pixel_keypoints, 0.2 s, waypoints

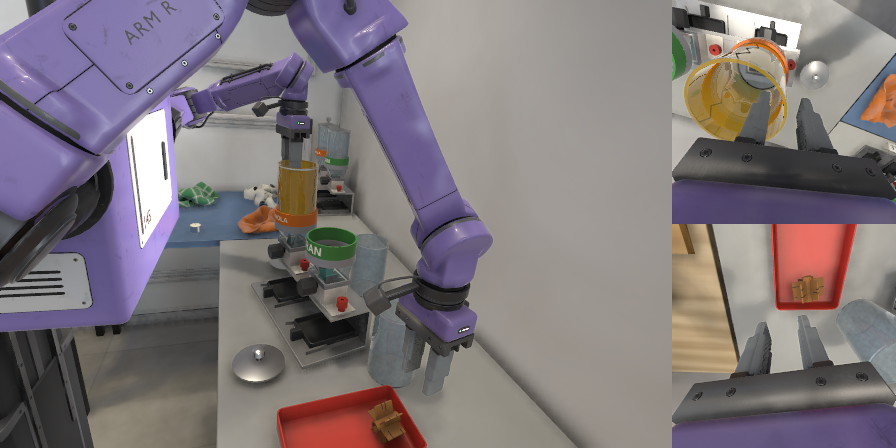R 121 209 504, -7 93 36, -48 -35 81, 34. L -111 -144 888, -8 93 36, -49 -35 80, 34. Base. Camera 538, 8 -93 -36

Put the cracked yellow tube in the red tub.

R600612497598742499572701499 L455342502450413503459421504 B500500500
